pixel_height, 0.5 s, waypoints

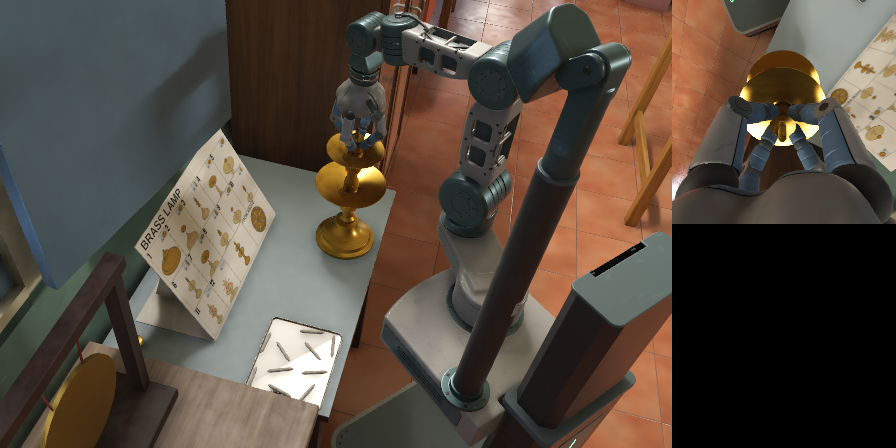R 109 891 1130, 0 100 0, -88 -1 48, 21, tips 0 -21 157, 19 0 157, 0 18 157, -21 0 158. Base. Camera 1217, 5 72 69, 100 -7 0

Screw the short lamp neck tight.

R356139327499627499485t500515493i478500488m500478487r525500485 B500500500
